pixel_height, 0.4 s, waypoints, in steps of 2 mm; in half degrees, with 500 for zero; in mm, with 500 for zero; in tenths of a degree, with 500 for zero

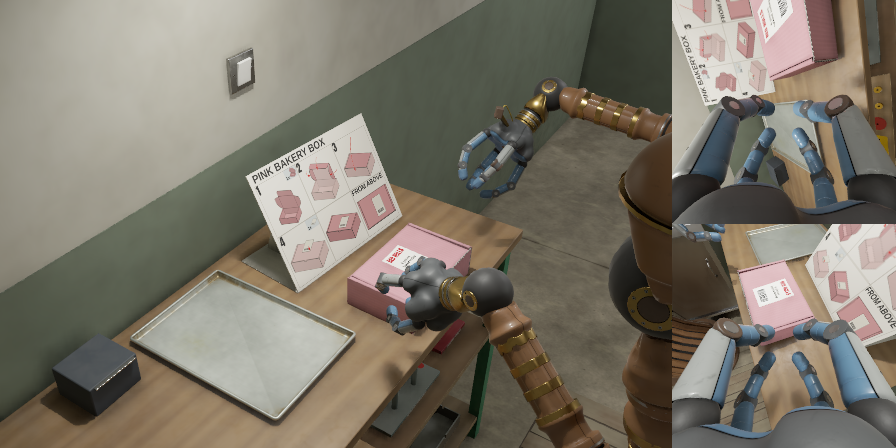R 338 897 1466, -65 61 -45, -5 56 83, 44, tips 0 -32 178, 32 0 179, 0 32 179, -32 0 179. L 128 922 1080, -43 60 68, 82 57 2, 44, tips 0 31 179, 31 0 179, 0 -32 179, -32 0 179. Base. Camera 1936, 0 57 82, 100 0 0

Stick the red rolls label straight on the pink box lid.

done
